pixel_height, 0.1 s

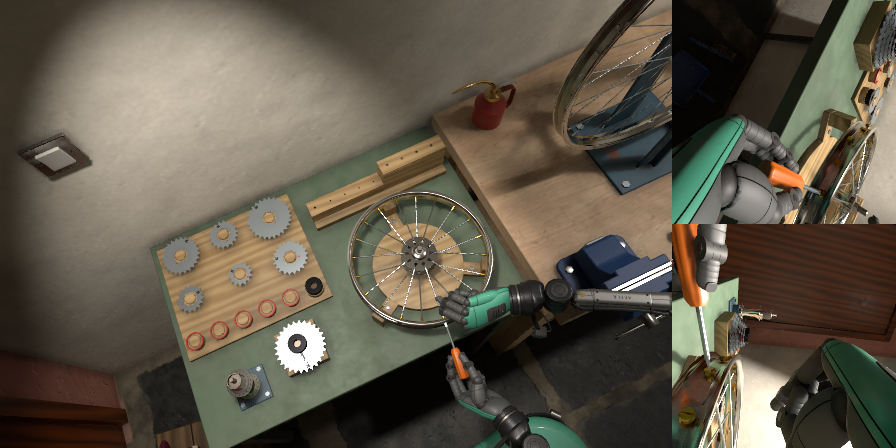R 102 1034 265, -76 42 50, -64 -31 -71, 0, tips 21 44 80, 18 46 124, 6 44 75, -10 40 66, -23 39 60. L 137 1123 154, -29 -18 94, 55 -84 1, 11, tips 16 -32 124, 24 -58 125, 7 -58 125, -10 -43 56, -22 -41 51. Base. Camera 1181, -10 91 39, 99 11 0

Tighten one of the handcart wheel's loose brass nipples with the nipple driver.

R440298147t500500500i500501500m500500500r500500501l500500500 L458360057499498504489t501480493i497512495m498510495r500500500l500500500 B500500500
